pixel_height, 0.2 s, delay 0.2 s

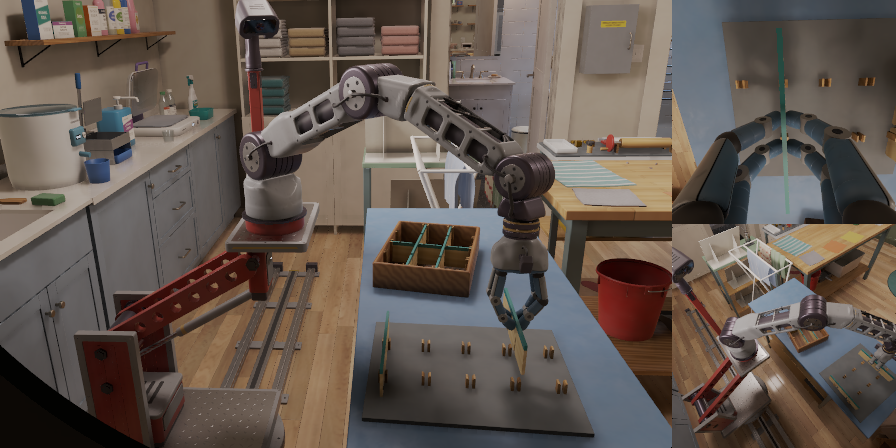R 303 504 916, -2 99 -11, -99 0 13, 0, tips 18 -8 146, 18 8 147, -18 9 146, -18 -7 146. Base. Camera 620, -1 33 94, 100 2 0

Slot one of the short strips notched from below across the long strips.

R501287142500481500500t500514493i500480490m500483491r500518491 B500500500
